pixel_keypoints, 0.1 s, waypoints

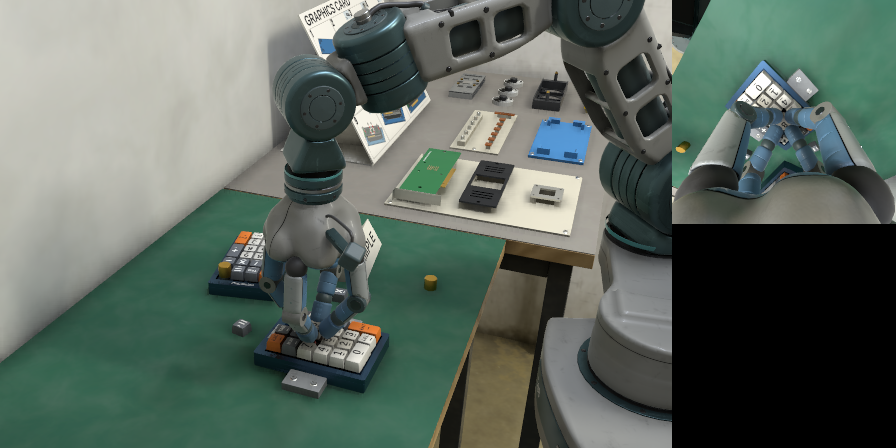R -25 109 824, -1 89 46, -93 -17 32, 12, tips 0 -16 156, 15 0 157, 0 15 157, -15 0 157. Base. Camera 530, 1 -89 -46

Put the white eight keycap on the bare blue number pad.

R477503501485646504469640499t500503499i491499496m500493497r509499496 B500500500
